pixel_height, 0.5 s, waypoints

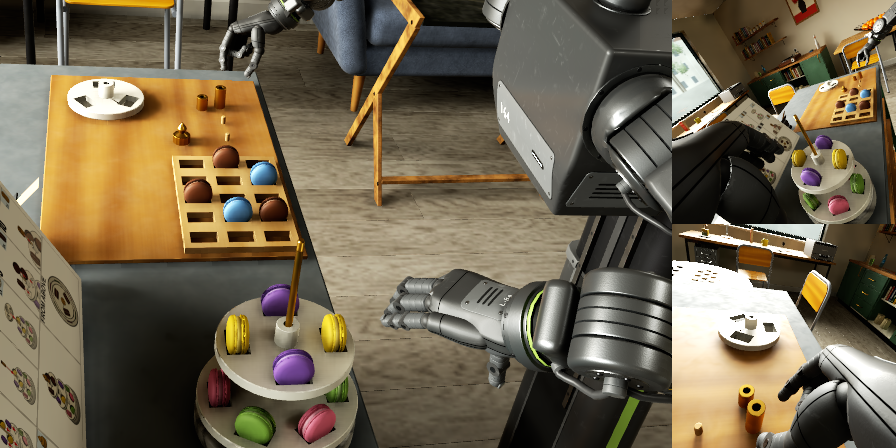R -78 722 1497, -16 88 -45, -95 -1 32, 20, tips 13 17 105, 13 62 106, 6 37 62, -9 34 56, -18 33 50. L 174 505 576, -4 93 36, 78 25 -57, 81, tips 13 10 103, 18 -89 104, 3 -90 105, -11 -90 102, -24 -88 86. Base. Camera 804, 8 57 82, 99 -14 0

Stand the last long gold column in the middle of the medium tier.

R220089042498514501500t500500500i500500500m500500499r500500500l500500500 L451338298 B500500500
